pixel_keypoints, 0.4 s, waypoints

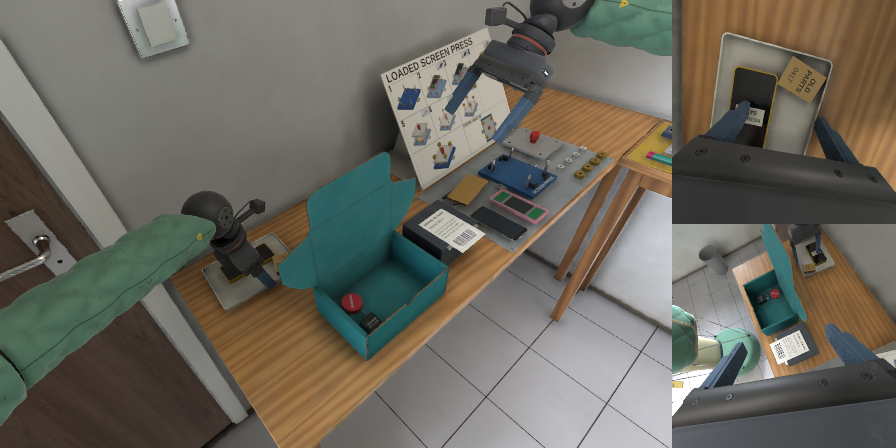R 240 -180 641, -51 79 35, -43 -59 68, 110. L -171 98 822, 27 54 80, 60 55 -58, 91. Base. Camera 639, -9 -73 -68

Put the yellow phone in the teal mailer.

R684245500665367500613323500 L395519490434585490410538491 B500500500
